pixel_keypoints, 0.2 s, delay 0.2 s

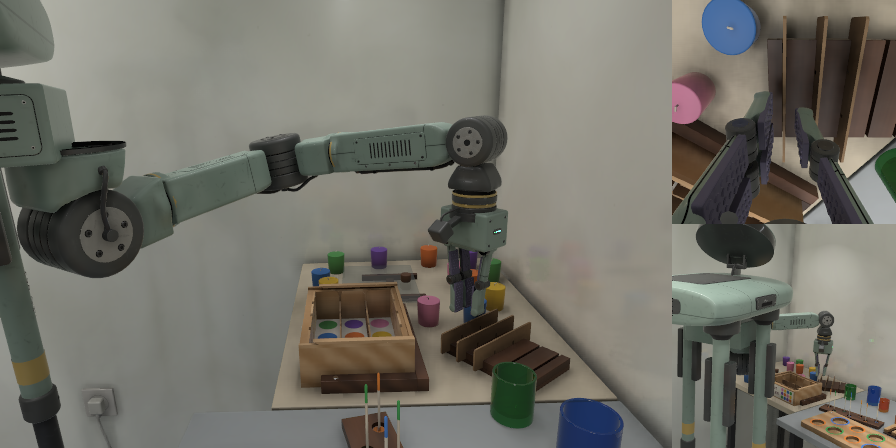R 207 119 720, 3 97 26, 58 19 -79, 17. Base. Camera 386, -4 -96 -26

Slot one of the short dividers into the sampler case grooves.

R637526512628630504638636523 B500500500
